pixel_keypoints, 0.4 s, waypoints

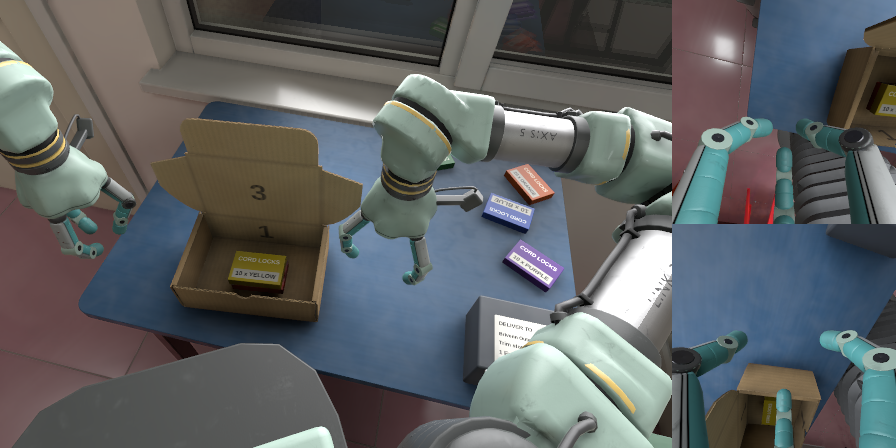R 76 38 597, -4 58 81, -46 71 -53, 84, tips 0 -50 146, 43 25 146, -43 25 146. L -333 12 577, -4 59 81, 86 -39 32, 29, tips 0 23 147, 19 -11 147, -20 -11 146. Base. Camera 620, 2 -58 -81

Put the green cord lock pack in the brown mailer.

R598357696590405663575471670t500499500i500501500m500500500 L221425502281502500249521503t500499500i500500500m500500500 B500500500
